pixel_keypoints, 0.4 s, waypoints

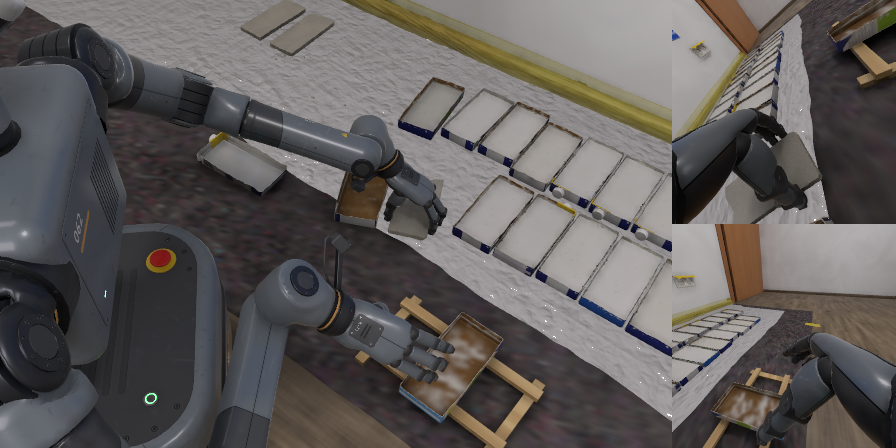R 114 166 996, 46 22 86, 73 45 -51, 96, tips 17 -13 122, 29 106 123, 6 107 125, -18 107 121. L 160 -6 1388, 2 64 77, -96 -21 20, 77, tips 16 3 124, 28 -90 125, 6 -90 125, -13 -41 58. Camera 1095, 0 -64 -77

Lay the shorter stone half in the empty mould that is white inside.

R542652500t500500501i500500501m500500500r500500500 L559399474540454478578466477t501483501i499508500m500508499r500500499
